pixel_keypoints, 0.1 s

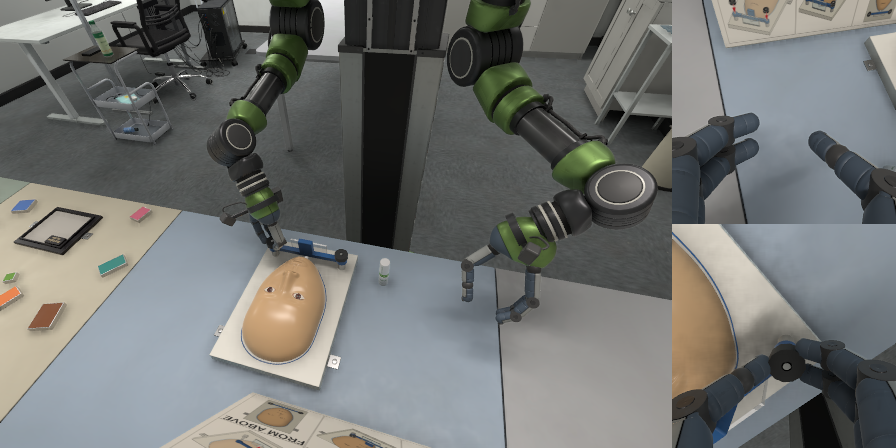R -145 38 740, 5 69 73, -62 -55 56, 19, tips 0 -18 144, 12 18 146, -12 18 146. L 248 130 535, -36 89 29, -81 -45 38, 40, tips 0 29 146, 12 -28 146, -12 -28 147. Base. Camera 1425, -5 -69 -72

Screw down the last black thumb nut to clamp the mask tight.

R425465499438528504434517494t500529484i500476489m500476489 L686522500630601502668632498t500500500i500500500m500500500 B500500500
